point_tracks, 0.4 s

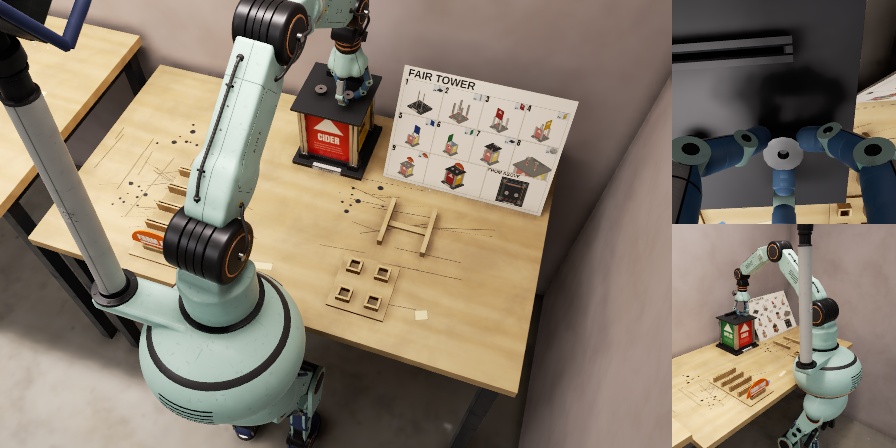R 30 -321 1471, 2 56 83, 60 66 -46, 23, tips 0 -20 146, 17 10 145, -17 10 145. Base. Camera 1252, -2 -57 -82
0: (347.1, 55.7, 1.372)
1: (342.0, 89.3, 1.481)
2: (352.5, 98.9, 1.461)
3: (0.000, -0.020, 0.146)
4: (0.017, 0.010, 0.145)
5: (-0.017, 0.010, 0.145)
base: (0.000, 0.000, 0.000)

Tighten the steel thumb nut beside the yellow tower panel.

0: (346.8, 55.4, 1.371)
1: (348.5, 87.5, 1.483)
2: (345.1, 100.3, 1.458)
3: (0.000, -0.022, 0.146)
4: (0.019, 0.011, 0.145)
5: (-0.019, 0.011, 0.146)
